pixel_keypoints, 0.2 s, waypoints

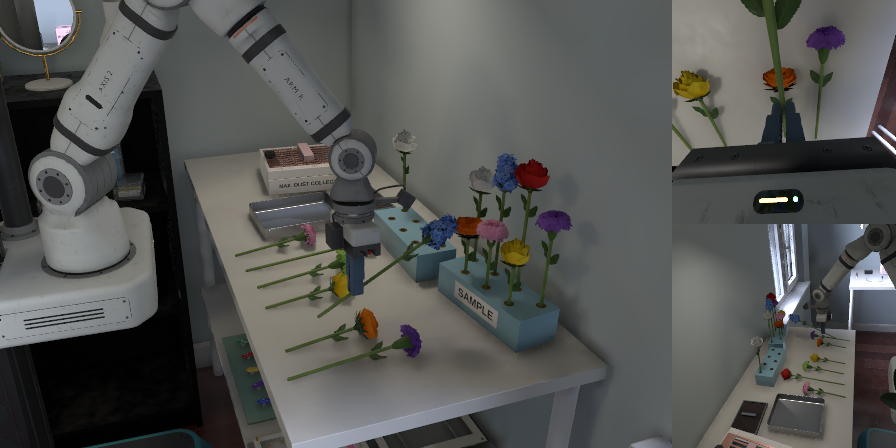R 32 103 1073, 3 94 35, 32 32 -89, 4. Camera 660, -1 -90 -43

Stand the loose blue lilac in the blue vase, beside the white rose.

R509463538521555536524561540
